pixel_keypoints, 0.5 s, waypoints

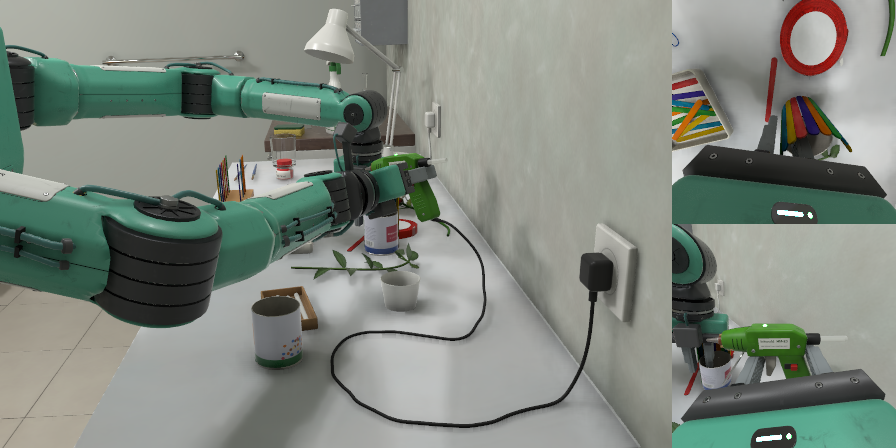R 125 -76 1068, 69 -21 69, 66 -18 -72, 55. L 59 -8 1268, 4 95 30, 91 9 -40, 20. Base. Camera 438, -4 -95 -30

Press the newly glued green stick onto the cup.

R527449500 L526337481537433482518431481 B500500500
